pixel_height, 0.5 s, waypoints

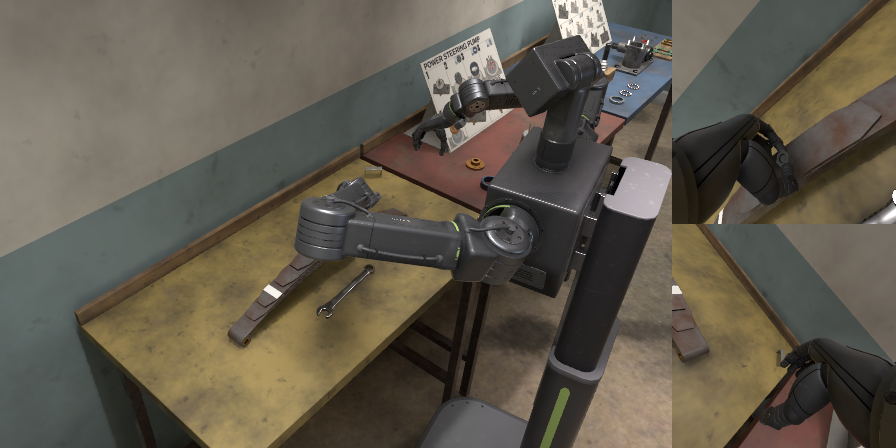R 264 876 1475, 0 100 0, -90 0 44, 58, tips 12 4 105, 18 75 105, 4 74 105, -10 75 102, -23 76 91. L -17 933 1139, 0 100 -1, 79 -1 -61, 5, tips 14 -26 90, 16 -50 92, 5 -37 53, -8 -34 48, -18 -35 43. Base. Camera 1038, 0 61 79, 100 -1 0

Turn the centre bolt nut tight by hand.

R428148162500500500501t500500500i500500500r500500500l500500500 L326240106501615499495t502492497i501509496m500500500r499500500l500500500
